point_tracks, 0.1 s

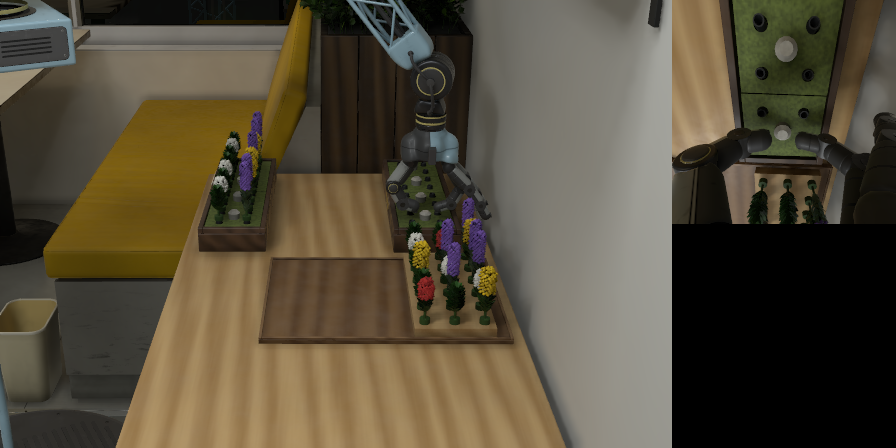R 184 -28 1875, 0 92 39, 100 1 0, 28, tips 0 -27 158, 30 117 163, 0 24 160, -30 116 164. Base. Camera 780, 0 -92 -39
0: (428.2, 153.0, 1.827)
1: (413.8, 209.0, 1.875)
2: (437.3, 209.1, 1.875)
3: (0.000, -0.027, 0.158)
4: (0.030, 0.117, 0.163)
5: (0.000, 0.024, 0.160)
6: (-0.030, 0.116, 0.164)
base: (0.000, 0.000, 0.000)

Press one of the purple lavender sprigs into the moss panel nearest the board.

0: (428.0, 139.3, 1.806)
1: (413.2, 196.6, 1.851)
2: (437.1, 196.1, 1.855)
4: (0.030, 0.123, 0.158)
6: (-0.030, 0.123, 0.158)
